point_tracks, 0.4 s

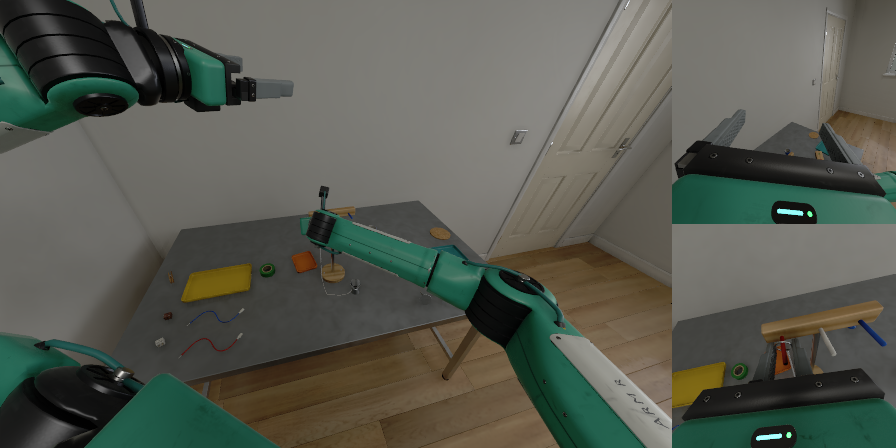R -61 -6 739, -15 -7 99, 98 -11 14, 23. L -123 -237 357, 57 -41 71, 78 54 -32, 110. Camera 711, 0 -82 -58
0: (319.7, 224.0, 0.620)
1: (310.0, 221.8, 0.736)
2: (323.1, 220.5, 0.742)
10: (176.9, 68.6, 0.272)
11: (286.7, 88.6, 0.336)
12: (232.0, 61.9, 0.378)

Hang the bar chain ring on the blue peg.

0: (321.7, 226.2, 0.593)
1: (315.1, 223.2, 0.710)
2: (321.3, 222.6, 0.713)
10: (176.9, 68.7, 0.272)
11: (286.8, 88.6, 0.336)
12: (232.0, 61.8, 0.378)
